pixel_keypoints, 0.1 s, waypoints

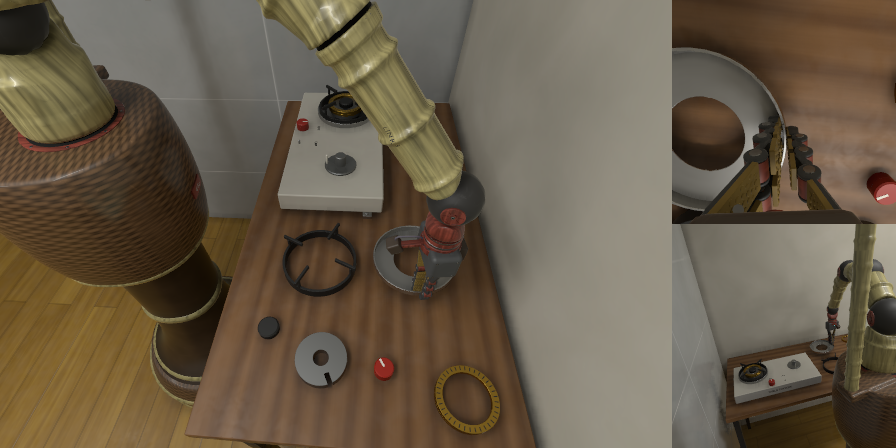R 186 139 713, 3 64 77, 6 76 -64, 5. Base. Camera 1501, -3 -64 -77

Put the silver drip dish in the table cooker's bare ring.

R590513474579560475581571480 B500500500
